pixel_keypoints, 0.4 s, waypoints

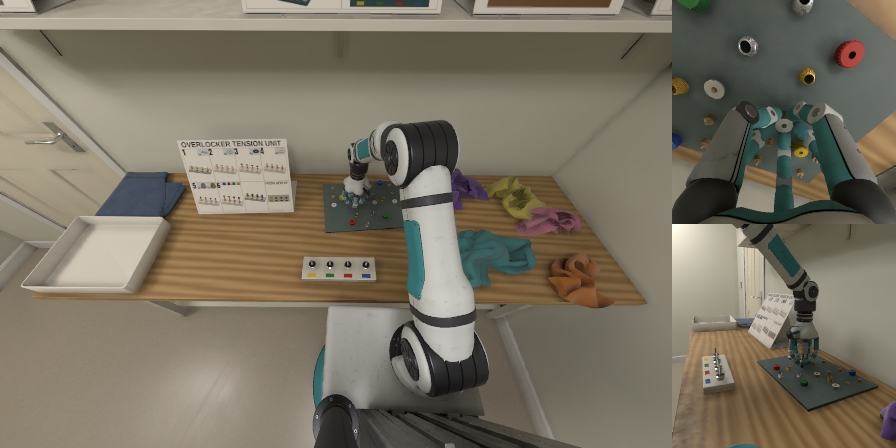R 81 -99 971, 0 56 83, -93 -31 21, 20, tips 0 -18 147, 17 -6 147, 11 15 147, -11 15 147, -17 -6 147. Camera 782, 0 -56 -83

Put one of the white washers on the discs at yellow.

R520434496521464497514462495t500501500i499500500m499498499r501498499l502500499
